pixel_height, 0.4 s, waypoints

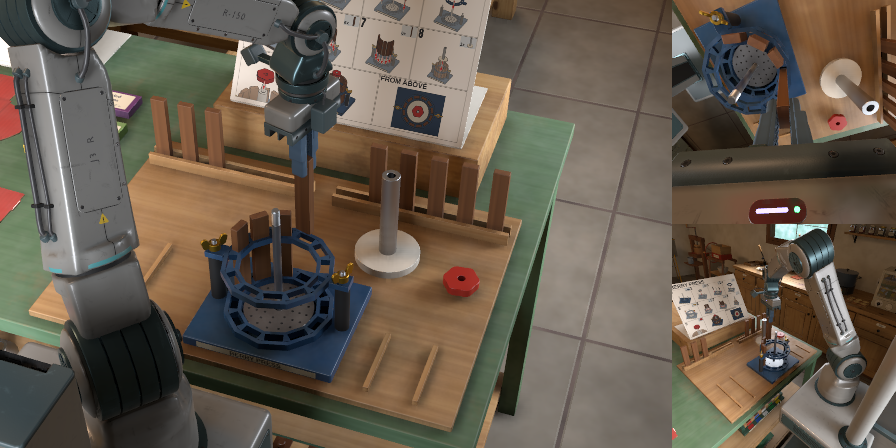R -38 921 1181, 0 100 0, 57 0 82, 11. Base. Camera 1186, 0 66 75, 100 -1 0

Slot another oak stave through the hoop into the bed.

R304191215501500501489 B500500500
